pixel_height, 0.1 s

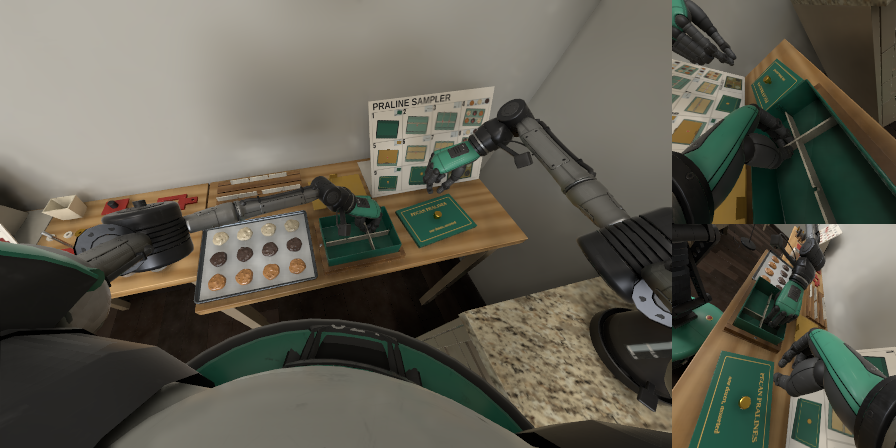R 276 462 427, 0 100 -1, -100 0 -4, 2, tips 15 34 124, 16 59 125, 6 43 74, -10 40 66, -22 39 60. L 95 576 373, 8 100 3, -97 9 -23, 0, tips 15 -40 124, 24 -53 125, 6 -53 125, -10 -43 56, -22 -42 51. Base. Head 8 56. Camera 610, 0 83 56, 100 0 0

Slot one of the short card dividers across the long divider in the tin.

R435189148500500500501t500499500i500500500m500500500r500501500l500500500 L366228033t500501500i500499500m500499500r500501500l500500500 B500500500
